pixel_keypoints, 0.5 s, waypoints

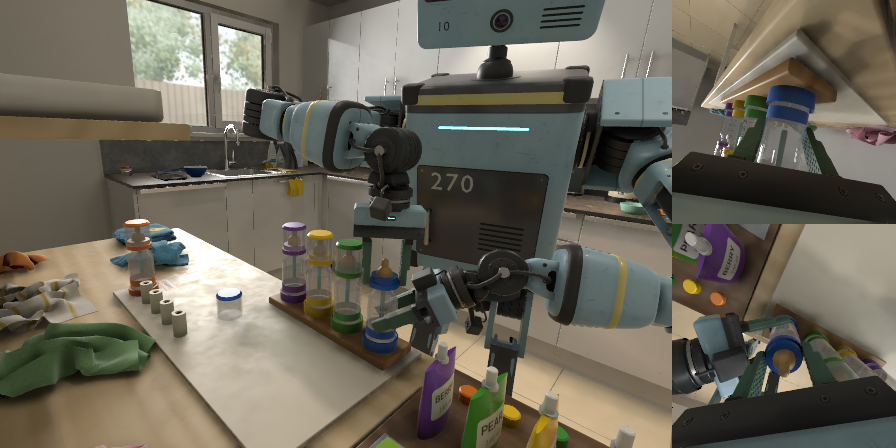R 82 89 593, -3 97 24, -100 -5 6, 49. L 79 161 611, -86 42 29, -21 23 -95, 50. Base. Camera 380, 3 -97 -25

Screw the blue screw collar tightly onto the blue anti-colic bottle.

R552474501558589456538568544 L610597501544649508546625492 B500500500
